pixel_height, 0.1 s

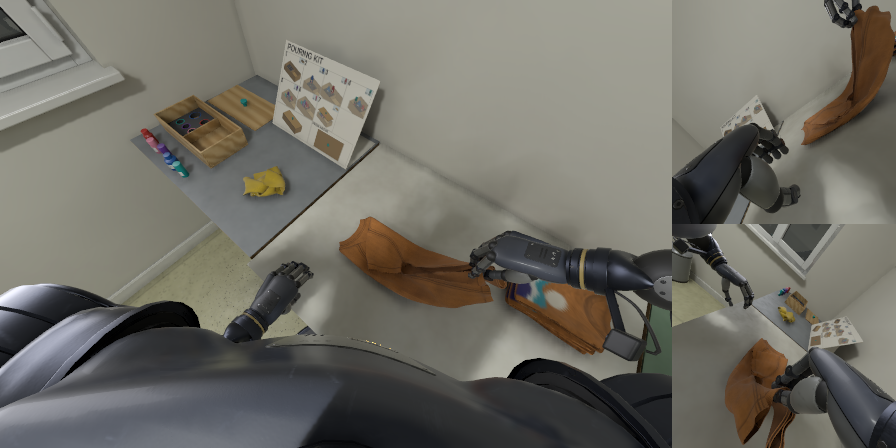R 288 440 141, -11 99 9, -79 -14 60, 0, tips 16 40 126, 26 52 126, 5 50 126, -12 47 122, -28 49 109. L -84 562 146, 29 85 45, -45 53 -72, 47, tips 15 -16 124, 21 -77 125, 4 -78 125, -13 -78 122, -27 -80 110. Base. Head 8 60. Camera 639, 0 87 50, 100 0 0

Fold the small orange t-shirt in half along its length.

R479272199499501500500t501526489i494485494m500493496r500500500l500500500 L302284077500501500499t500500500i500501500m500500500r500501500l500500500 E501500
